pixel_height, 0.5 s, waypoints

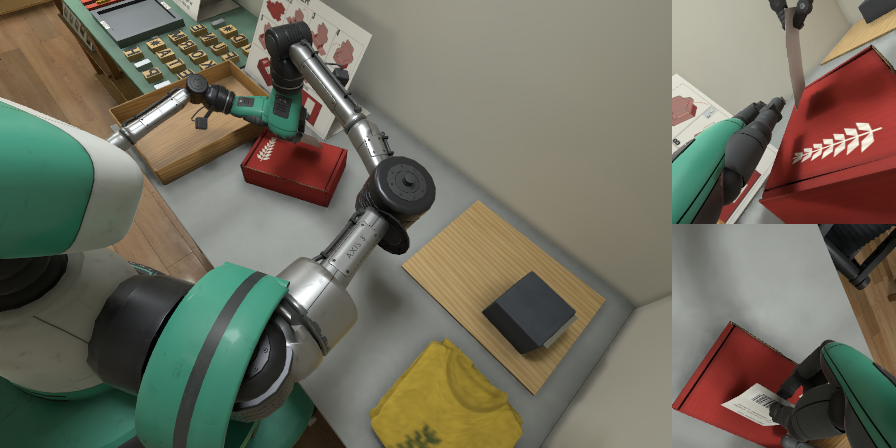R -59 557 585, 16 84 51, -36 53 -76, 0, tips 16 41 124, 17 52 124, 7 45 63, -10 43 56, -22 42 51. L -136 680 696, 44 90 0, -90 44 0, 30, tips 55 -104 75, 26 -143 97, 5 -153 102, -18 -145 97, -40 -123 85. Base. Camera 734, 4 85 52, 100 -4 0

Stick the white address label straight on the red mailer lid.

R298133171500499501500t502505498i501495498m500500500r500500500l500500500 L275135054500500500501t500500500i501500500r500500500l500501500 B500500500
